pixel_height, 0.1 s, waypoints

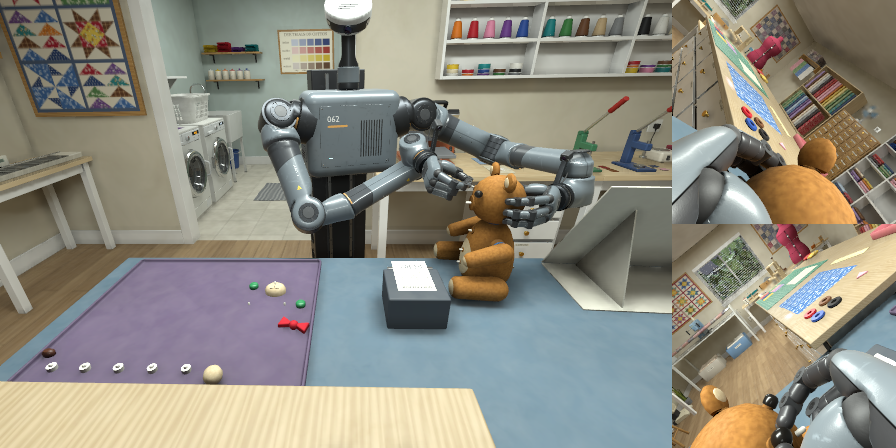R 306 242 718, 79 29 -54, -58 10 -81, 3, tips 17 32 107, 25 57 109, 6 45 64, -14 43 57. L 368 254 675, -99 1 14, 14 -2 99, 96, tips 16 20 119, 28 -93 126, 6 -98 126, -17 -92 122. Base. Camera 469, -1 42 91, 100 2 0

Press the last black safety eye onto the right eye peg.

R470188225500500500497t502509496i499490495m500500500r500500500 L504198215500500500488t501465507i499530499m499515500r497506500 B500500500
